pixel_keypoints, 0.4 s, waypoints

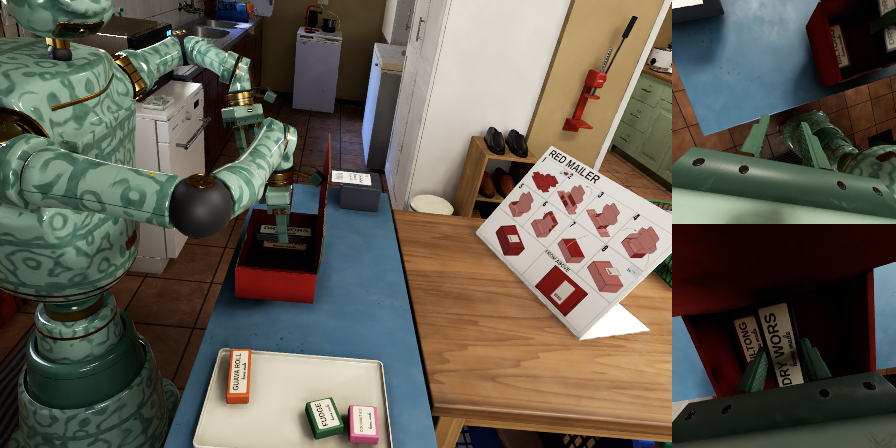R -114 17 1018, 3 87 49, 2 49 -87, 44. L -225 -187 1216, 14 95 26, -48 30 -82, 40. Base. Camera 628, 12 -86 -50

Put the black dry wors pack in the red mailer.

R442452512448515507445534517 L405323500 B500500500
